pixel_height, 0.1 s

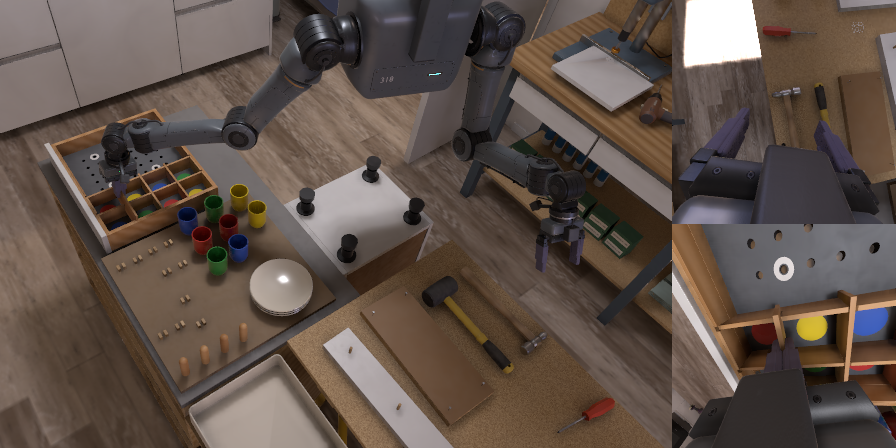R -515 1358 1153, -12 99 -9, 79 15 59, 5. L 706 1137 832, 15 87 -48, -95 -1 -31, 94. Camera 1443, 9 78 62, 99 -11 0

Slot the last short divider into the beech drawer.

R118192081508499490495 L557261305500500500500
